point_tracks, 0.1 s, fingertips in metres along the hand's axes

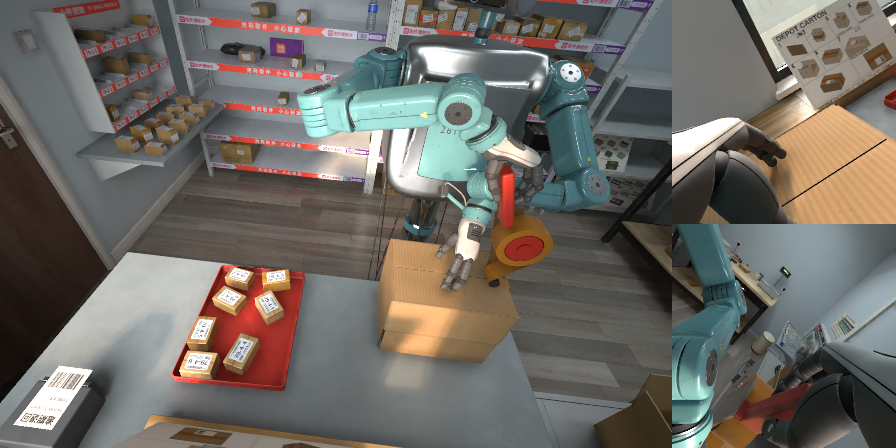R 334 -55 602, 14 77 62, 98 -1 -22, 17, tips 15 32 124, 22 63 125, 5 64 125. L 262 111 750, -33 72 61, 11 -62 78, 90, tips 16 6 124, 21 -99 126, 5 -99 124. Base. Camera 797, 6 -75 -66
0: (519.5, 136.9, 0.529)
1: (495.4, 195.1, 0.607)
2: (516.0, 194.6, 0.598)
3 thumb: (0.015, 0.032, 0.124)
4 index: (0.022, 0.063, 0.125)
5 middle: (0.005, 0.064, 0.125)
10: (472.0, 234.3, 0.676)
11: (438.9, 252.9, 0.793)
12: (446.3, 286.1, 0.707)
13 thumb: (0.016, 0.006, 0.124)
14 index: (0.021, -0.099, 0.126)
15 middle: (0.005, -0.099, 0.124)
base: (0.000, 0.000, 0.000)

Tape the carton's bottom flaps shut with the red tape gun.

0: (519.6, 137.7, 0.528)
1: (499.4, 195.7, 0.605)
2: (511.5, 195.5, 0.600)
3 thumb: (0.018, 0.057, 0.114)
4 index: (0.020, 0.044, 0.118)
5 middle: (0.005, 0.053, 0.120)
10: (473.2, 231.3, 0.674)
11: (440.6, 250.8, 0.791)
12: (447.8, 283.2, 0.706)
13 thumb: (0.015, 0.005, 0.124)
15 middle: (0.004, -0.099, 0.125)
